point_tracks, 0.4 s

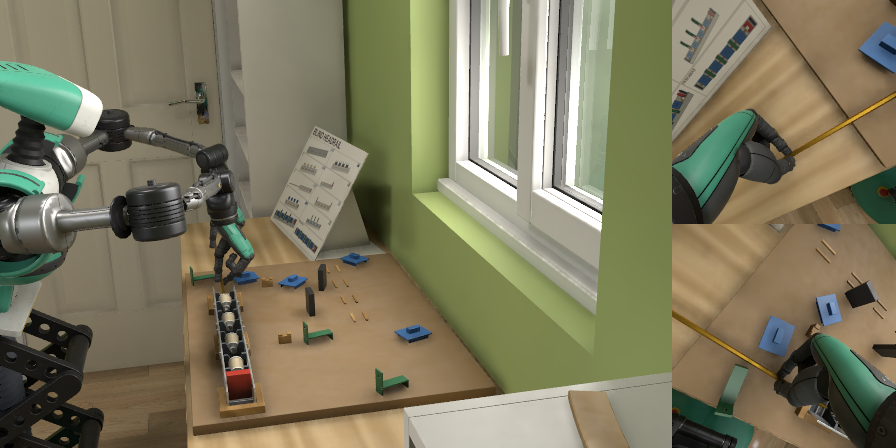R -253 120 1812, -45 87 18, 87 39 29, 0, tips 14 39 124, 17 55 126, 6 45 63, -10 43 56, -22 42 51. L -296 52 2031, -45 88 15, -86 -39 -32, 0, tips 16 -38 124, 16 -54 126, 7 -45 62, -10 -43 56, -22 -42 51. Base. Camera 686, -4 -95 -30
0: (244.6, 230.1, 1.790)
1: (217.1, 275.5, 1.809)
2: (225.3, 278.8, 1.815)
3: (0.014, 0.039, 0.124)
4: (0.017, 0.055, 0.126)
5: (0.006, 0.045, 0.063)
6: (-0.010, 0.043, 0.056)
7: (-0.022, 0.042, 0.051)
10: (237.1, 201.4, 2.014)
11: (212.4, 242.3, 2.028)
12: (219.7, 245.4, 2.035)
13: (0.016, -0.038, 0.124)
14: (0.016, -0.054, 0.126)
15: (0.007, -0.045, 0.062)
16: (-0.010, -0.043, 0.056)
17: (-0.022, -0.042, 0.051)
base: (0.000, 0.000, 0.000)

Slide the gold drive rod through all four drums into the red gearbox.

0: (244.6, 229.9, 1.787)
1: (217.0, 275.4, 1.806)
2: (225.2, 278.7, 1.811)
3: (0.014, 0.048, 0.121)
4: (0.018, 0.046, 0.122)
5: (0.006, 0.045, 0.062)
6: (-0.010, 0.043, 0.055)
10: (237.4, 201.2, 2.011)
11: (212.6, 242.2, 2.026)
12: (219.9, 245.3, 2.032)
13: (0.016, -0.046, 0.122)
14: (0.017, -0.045, 0.123)
